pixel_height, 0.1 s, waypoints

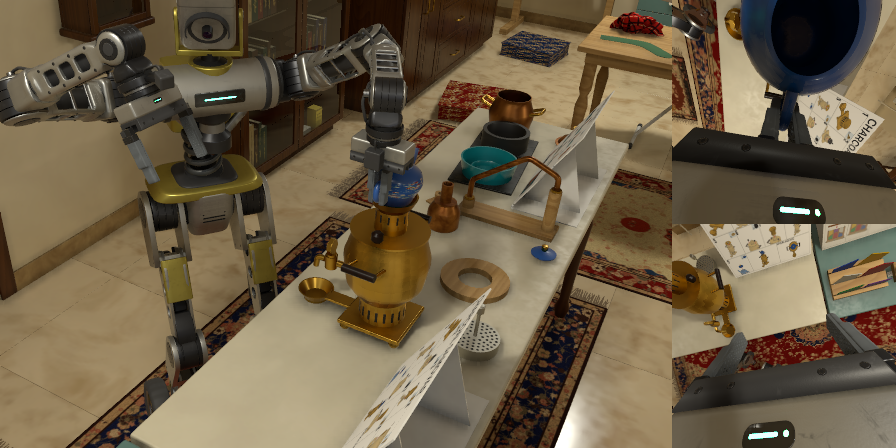R -240 579 1117, 42 87 -25, -52 0 -86, 110. L 118 693 1235, 0 100 0, 87 0 -49, 12. Base. Camera 1056, 3 52 85, 100 -5 0

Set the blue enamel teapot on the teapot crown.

R175161477 L377199356500500500488 B500500500
